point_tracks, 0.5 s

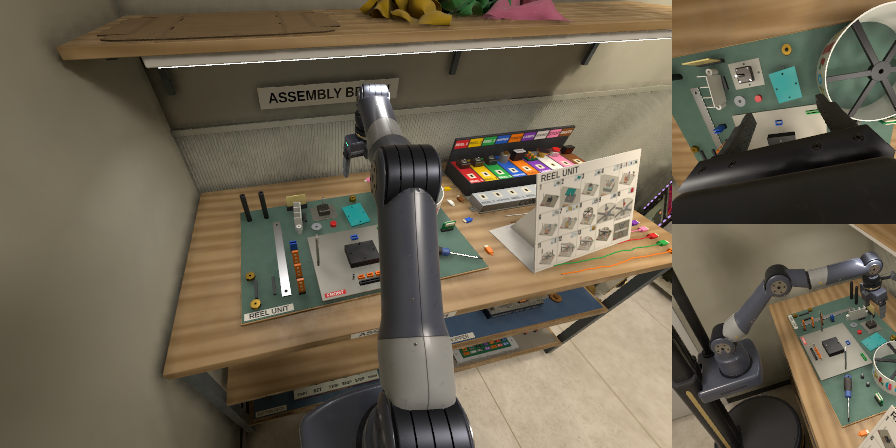R 76 -168 846, -6 61 79, 93 -26 27, 88. Base. Camera 688, 0 -72 -70
0: (365.4, 135.2, 0.751)
1: (343.6, 172.2, 0.831)
2: (375.1, 165.1, 0.861)
base: (0.000, 0.000, 0.000)

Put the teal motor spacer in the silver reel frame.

0: (363.0, 139.3, 0.772)
1: (341.8, 174.7, 0.853)
2: (372.6, 167.6, 0.882)
